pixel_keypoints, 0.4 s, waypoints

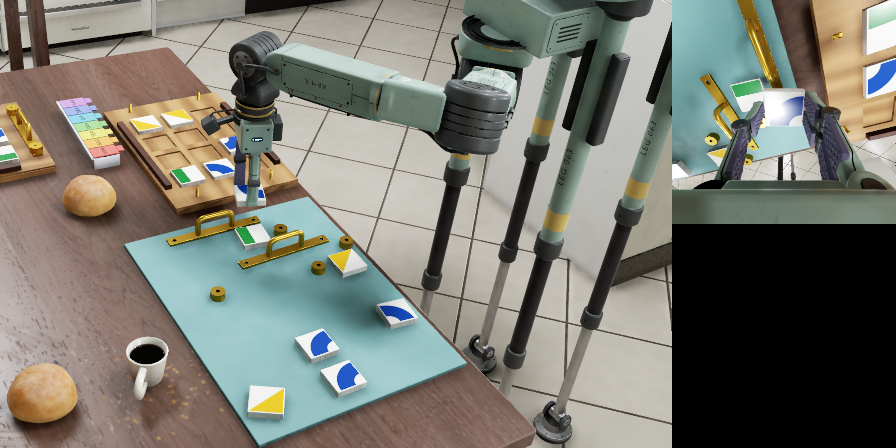R -149 -64 1603, -11 81 58, -22 -59 78, 49. Base. Camera 986, 11 -80 -59

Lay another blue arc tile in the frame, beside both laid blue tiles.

R385294569389394570376368562 B500500500
